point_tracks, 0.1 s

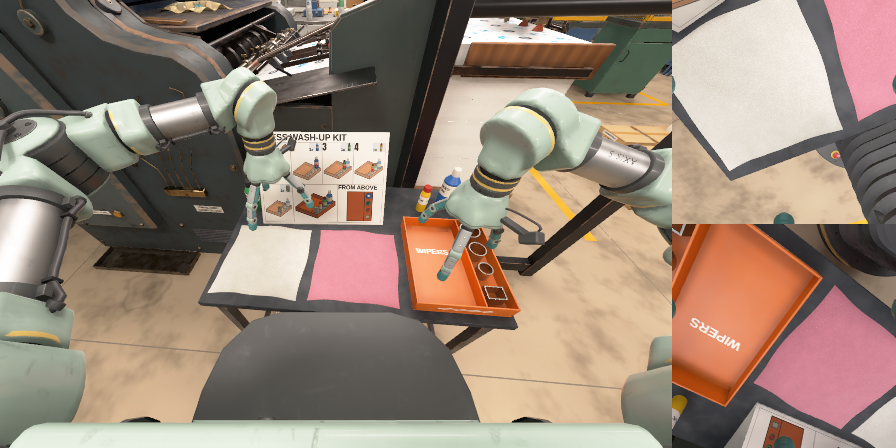R 238 40 463, 0 67 75, -100 0 0, 142, tips 0 -82 147, 71 41 147, -71 41 147. L -147 -50 559, 0 67 75, 100 0 0, 142, tips 0 82 147, 71 -41 147, -71 -41 147. Base. Head 0 48. Camera 600, 0 -66 -75
0: (479.2, 198.9, 0.374)
1: (490.8, 242.5, 0.464)
2: (411.7, 242.5, 0.463)
3: (0.000, -0.082, 0.147)
4: (0.071, 0.041, 0.147)
5: (-0.071, 0.041, 0.147)
10: (264.0, 160.3, 0.470)
11: (308.2, 202.6, 0.559)
12: (242.7, 202.6, 0.559)
13: (0.000, 0.082, 0.147)
14: (0.071, -0.041, 0.147)
15: (-0.071, -0.041, 0.147)
base: (0.000, 0.000, 0.000)
head: (0.000, 0.839)

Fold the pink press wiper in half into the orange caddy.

0: (479.1, 199.0, 0.373)
1: (490.8, 242.6, 0.463)
2: (411.7, 242.6, 0.463)
10: (263.7, 160.3, 0.469)
11: (308.0, 202.6, 0.559)
12: (242.5, 202.6, 0.559)
base: (0.005, -0.018, -0.064)
